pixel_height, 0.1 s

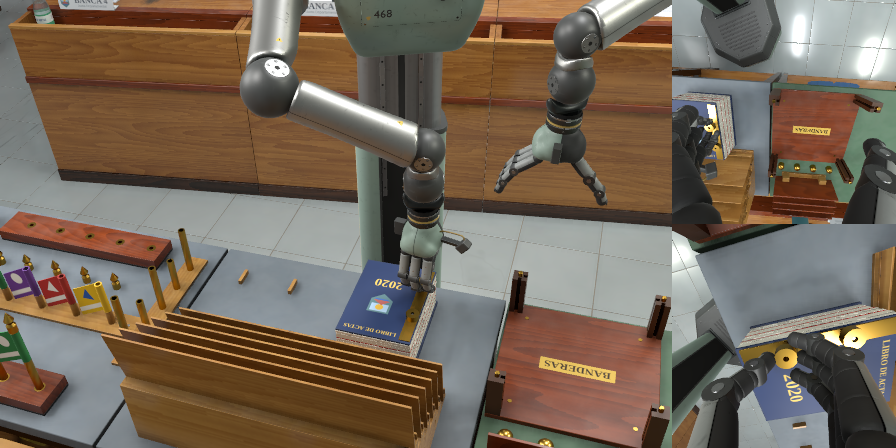R 110 1037 1119, 1 100 -1, -47 -1 -88, 21, tips 0 -18 145, 23 13 146, 0 21 148, -23 13 145. L 345 862 1148, -4 100 2, 94 4 -34, 126, tips 0 93 134, 23 -90 136, 0 -91 136, -23 -91 135. Base. Camera 1165, -4 62 78, 100 6 0

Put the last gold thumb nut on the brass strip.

R423278126500500500485t500504499i500500500m500491497r500500500 L549192303500500500500t500500500i500500500m500501501r500500500 B500500500
